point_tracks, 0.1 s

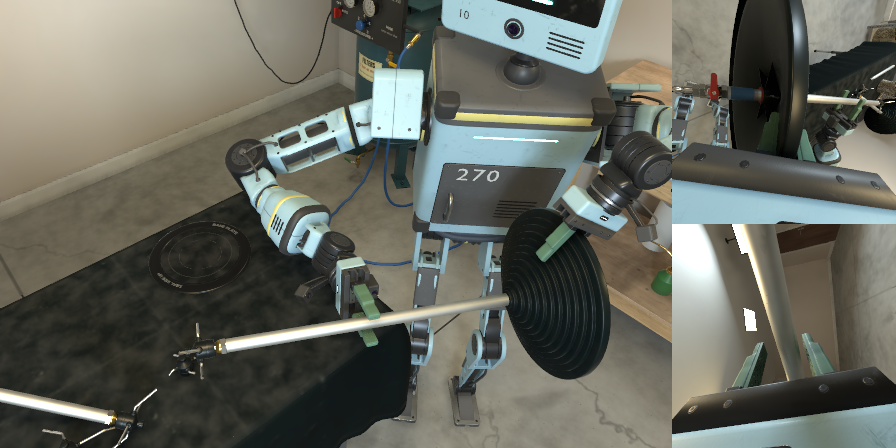R 59 171 917, 31 53 -79, -2 83 56, 50. L 364 52 936, -51 72 47, -82 -25 -51, 15. Camera 959, 1 -74 -68
0: (346.9, 281.0, 1.012)
1: (371.3, 309.6, 0.897)
2: (369.1, 340.2, 0.937)
10: (600.3, 201.6, 0.880)
11: (541.9, 251.1, 0.927)
12: (554.7, 255.8, 0.945)

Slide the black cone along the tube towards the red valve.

0: (345.2, 280.9, 1.012)
1: (369.5, 306.8, 0.894)
2: (367.2, 343.0, 0.941)
10: (600.9, 200.2, 0.879)
11: (542.8, 249.7, 0.924)
12: (549.6, 253.0, 0.935)
